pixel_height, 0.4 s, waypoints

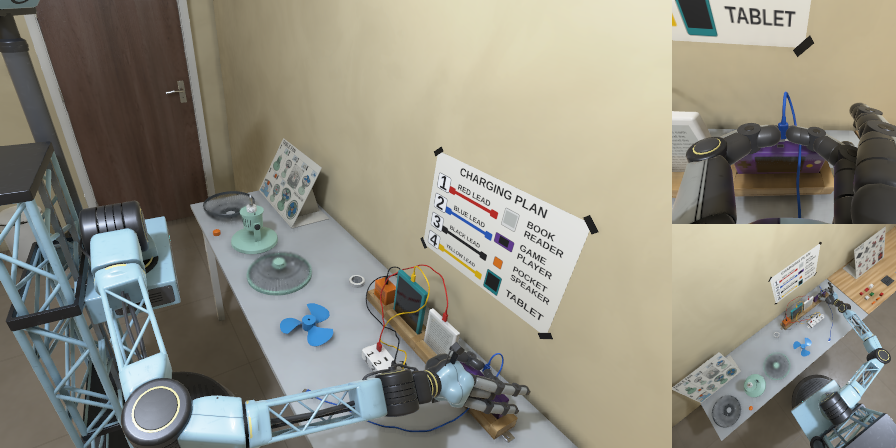R 385 804 658, 87 25 43, 44 0 -90, 6, tips 0 -16 157, 30 95 177, 0 13 162, -30 95 177. Base. Camera 940, 1 52 86, 100 -2 0

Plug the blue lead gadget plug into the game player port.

R482370128501513492494t500503499i500499500m500491494r500500500 B500500500
